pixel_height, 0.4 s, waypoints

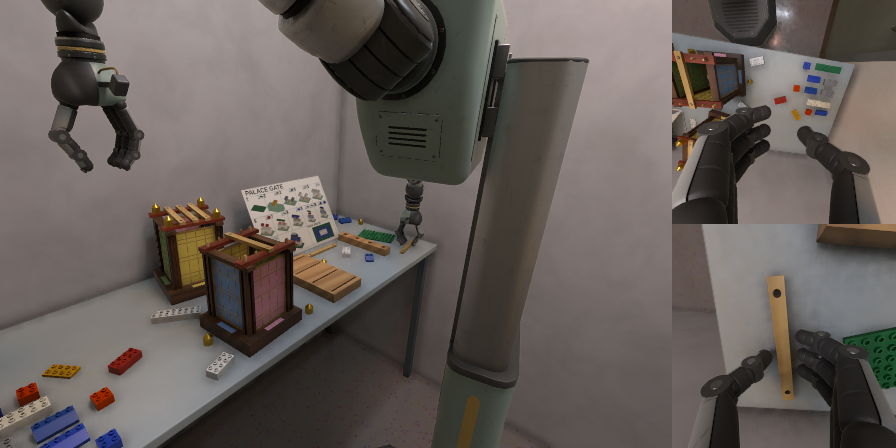R 342 576 1390, 0 100 -1, -86 1 52, 27, tips 0 -23 145, 23 22 147, 0 22 146, -23 22 146. L -378 112 567, 0 100 1, -57 0 -82, 31, tips 0 25 145, 23 -23 147, 0 -23 147, -23 -24 147. Base. Camera 604, 1 34 94, 100 -4 0

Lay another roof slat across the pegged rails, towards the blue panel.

R407243016500500500501t500499499i500500500m500500500r500500500 L101159492500500500499t500501500i500501500m500501500r500500500 B500500500
